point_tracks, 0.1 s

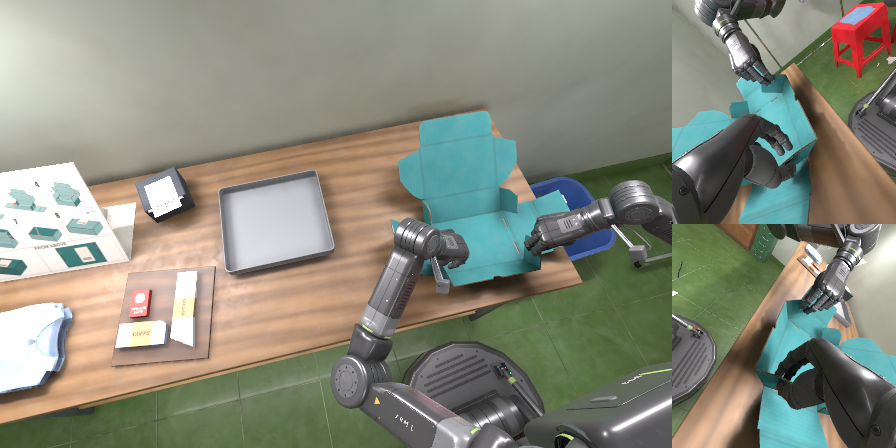R 517 65 880, 3 43 90, -99 11 -2, 0, tips 13 42 122, 23 56 125, 6 55 124, -10 43 56, -22 42 51. L 271 101 867, 2 44 90, -96 26 -10, 18, tips 15 -31 125, 24 -63 126, 6 -64 126, -10 -40 66, -21 -39 60. Base. Camera 910, -3 -43 -90
0: (564.7, 228.9, 0.772)
1: (541.9, 248.2, 0.880)
2: (534.1, 249.1, 0.880)
3: (0.013, 0.042, 0.122)
4: (0.023, 0.056, 0.125)
5: (0.006, 0.055, 0.124)
6: (-0.010, 0.043, 0.056)
7: (-0.022, 0.042, 0.051)
10: (456.8, 244.9, 0.759)
11: (435.8, 265.3, 0.865)
12: (449.8, 261.3, 0.869)
13: (0.015, -0.031, 0.125)
14: (0.024, -0.063, 0.126)
15: (0.006, -0.064, 0.126)
16: (-0.010, -0.040, 0.066)
17: (-0.021, -0.039, 0.060)
base: (0.000, 0.000, 0.000)

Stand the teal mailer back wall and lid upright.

0: (564.6, 229.0, 0.773)
1: (541.7, 248.2, 0.881)
2: (534.0, 249.1, 0.881)
3: (0.011, 0.049, 0.119)
4: (0.023, 0.055, 0.124)
5: (0.006, 0.051, 0.123)
7: (-0.021, 0.041, 0.051)
10: (459.6, 244.2, 0.764)
11: (440.3, 264.0, 0.870)
12: (450.5, 261.1, 0.873)
13: (0.016, -0.037, 0.124)
14: (0.023, -0.059, 0.125)
15: (0.006, -0.060, 0.125)
16: (-0.010, -0.040, 0.065)
17: (-0.021, -0.039, 0.059)
